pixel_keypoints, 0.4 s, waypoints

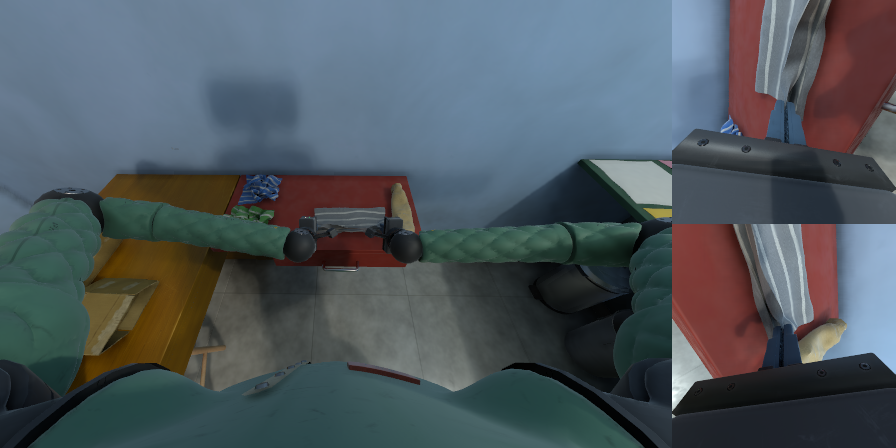R 170 12 806, -9 -24 97, 1 -97 -24, 2. L -78 12 807, 11 -23 97, -1 97 23, 2. Base. Head 0 52. Camera 1435, 0 -62 -79

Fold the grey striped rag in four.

R558521503546508501546504504 L470520504478508501478504504 E501500
